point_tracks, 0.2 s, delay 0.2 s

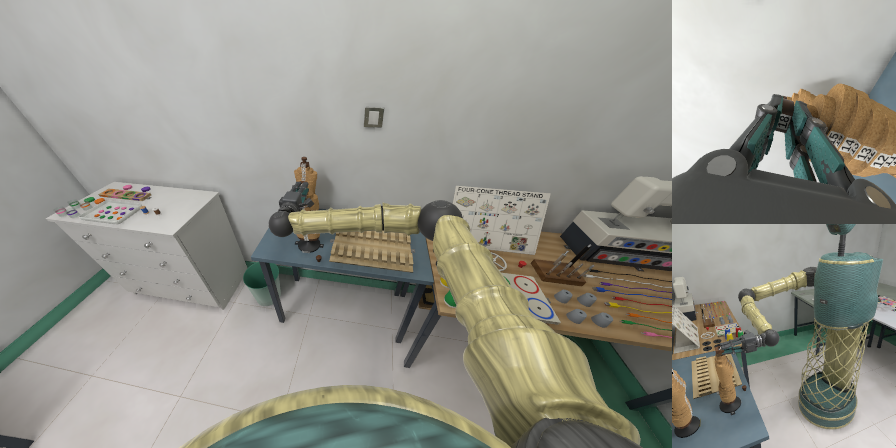R -140 -146 916, 17 -64 75, 0 76 64, 15. Base. Head -10 40. Camera 823, 0 -77 -64
0: (291.6, 204.0, 0.826)
1: (300.3, 183.4, 0.905)
2: (301.1, 190.9, 0.928)
base: (0.000, 0.000, 0.000)
head: (-0.178, 0.699)

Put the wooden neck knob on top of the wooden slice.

0: (291.2, 203.5, 0.825)
1: (300.0, 181.3, 0.899)
2: (301.2, 192.0, 0.931)
